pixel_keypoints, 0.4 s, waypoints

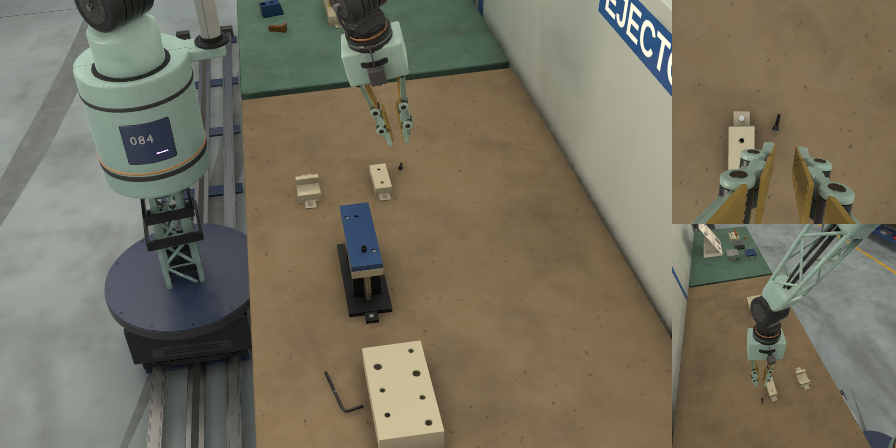R 129 -196 1774, 26 68 69, 97 -19 -18, 21. Base. Camera 1944, -7 -78 -62

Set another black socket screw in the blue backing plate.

R559314531552387521569382529 B500500500
